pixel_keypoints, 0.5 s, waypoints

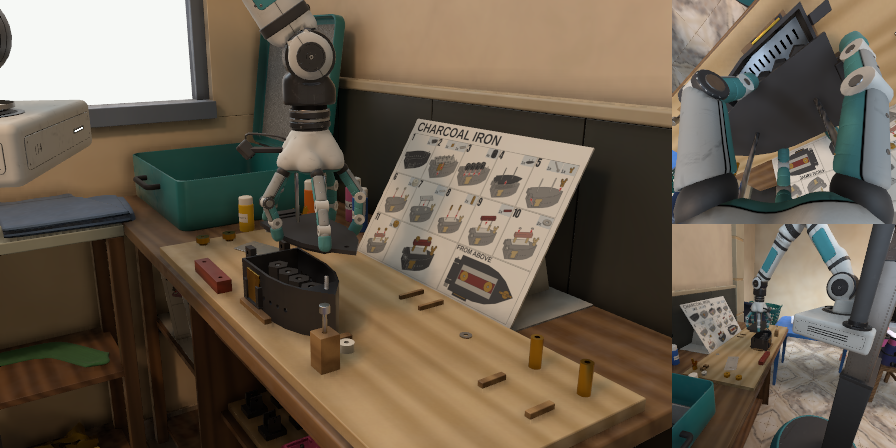R -36 3 961, 1 96 28, 86 -16 49, 109, tips 0 -58 147, 91 -32 144, 40 54 148, -37 50 147, -95 -32 142. Base. Camera 428, -1 -96 -29

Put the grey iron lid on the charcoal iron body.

R473388504441512509506495501t500524495i498503502m502481499r502475496l504503503 B500500500
